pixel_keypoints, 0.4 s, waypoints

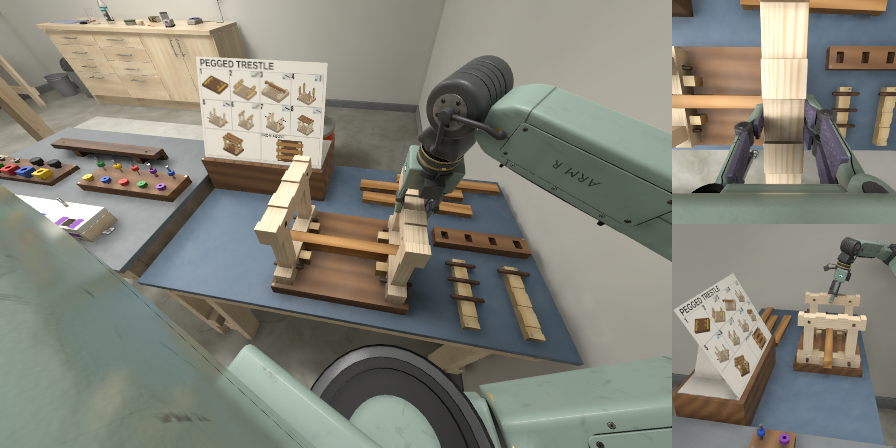R 165 -37 483, 4 45 89, 98 13 -11, 44. Base. Head 31 49. Camera 574, 0 -66 -75

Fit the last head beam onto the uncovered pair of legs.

R594418500557470502593477499 B500500500
